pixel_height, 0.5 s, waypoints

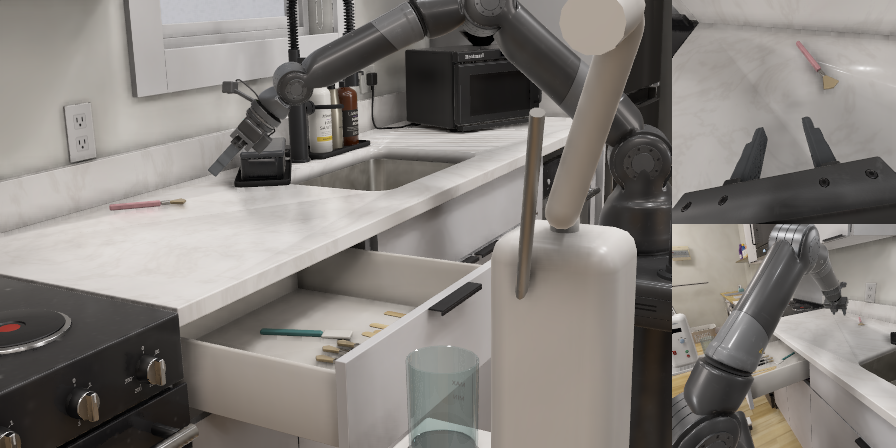R -248 312 1765, -71 70 2, 3 0 100, 48. Camera 574, -1 24 97, 100 4 0

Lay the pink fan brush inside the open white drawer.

R174162256500497502500
